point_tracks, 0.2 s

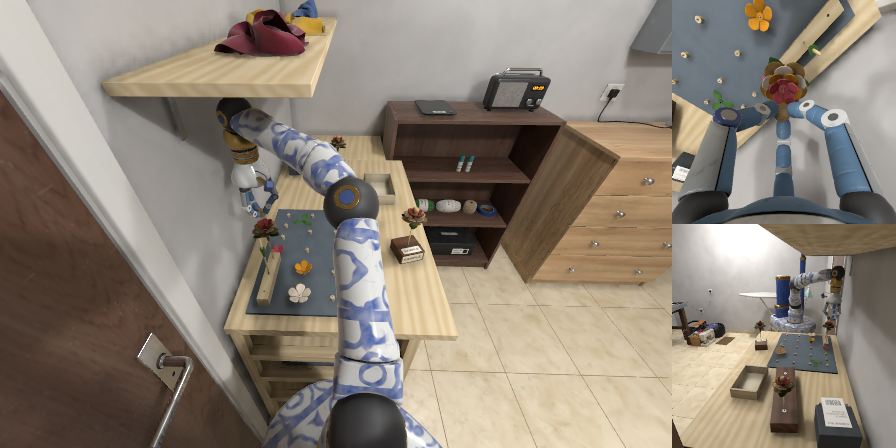R -207 -37 732, 2 77 64, -98 14 -14, 13, tips 0 -16 146, 11 6 145, -13 7 146. Base. Camera 1505, 0 -76 -65
0: (248.3, 169.1, 0.656)
1: (264.3, 208.3, 0.735)
2: (251.8, 209.9, 0.730)
3: (0.000, -0.016, 0.146)
4: (0.011, 0.006, 0.145)
5: (-0.013, 0.007, 0.146)
base: (0.000, 0.000, 0.000)

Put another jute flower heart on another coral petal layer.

0: (249.6, 171.0, 0.653)
1: (263.1, 210.4, 0.731)
2: (255.5, 211.4, 0.728)
3: (0.000, -0.012, 0.144)
4: (0.004, 0.003, 0.143)
5: (-0.008, 0.004, 0.143)
